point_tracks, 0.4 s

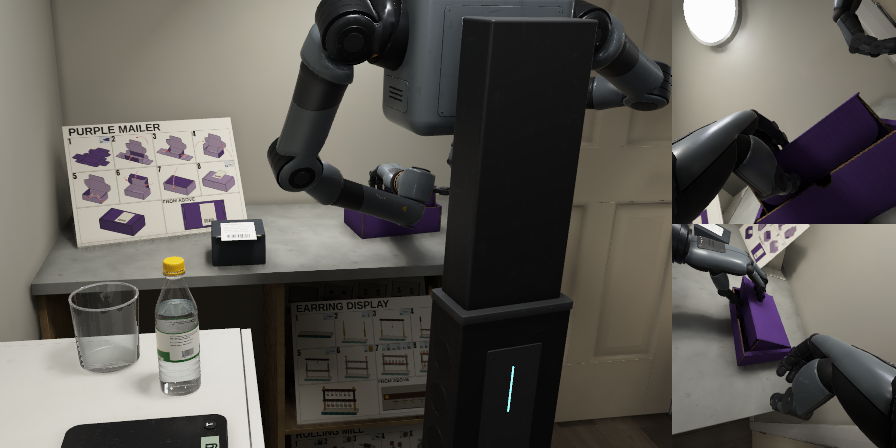R 344 -134 1822, 7 96 26, -90 -5 44, 25, tips 17 26 123, 25 68 125, 6 68 124, -14 68 121. L 130 -74 1768, -22 53 82, 23 84 -49, 35, tips 17 -20 124, 26 -71 124, 6 -72 124, -15 -70 121. Base. Camera 1457, 2 -95 -33
0: (465.4, 125.9, 1.791)
1: (474.9, 171.9, 1.812)
2: (457.9, 171.5, 1.832)
3: (0.017, 0.026, 0.123)
4: (0.025, 0.068, 0.125)
5: (0.006, 0.068, 0.124)
6: (-0.014, 0.068, 0.121)
10: (400.2, 165.3, 1.670)
11: (389.0, 202.7, 1.755)
12: (383.2, 184.8, 1.782)
13: (0.017, -0.020, 0.124)
14: (0.026, -0.071, 0.124)
15: (0.006, -0.072, 0.124)
16: (-0.015, -0.070, 0.121)
base: (0.000, 0.000, 0.000)

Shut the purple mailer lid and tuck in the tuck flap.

0: (456.4, 122.6, 1.822)
1: (466.6, 168.1, 1.834)
2: (452.2, 167.9, 1.862)
4: (0.025, 0.067, 0.124)
5: (0.006, 0.067, 0.124)
6: (-0.014, 0.067, 0.121)
10: (400.5, 165.6, 1.671)
11: (388.6, 200.5, 1.759)
12: (384.4, 187.4, 1.779)
13: (0.018, -0.025, 0.123)
14: (0.026, -0.068, 0.124)
15: (0.006, -0.071, 0.124)
16: (-0.014, -0.070, 0.121)
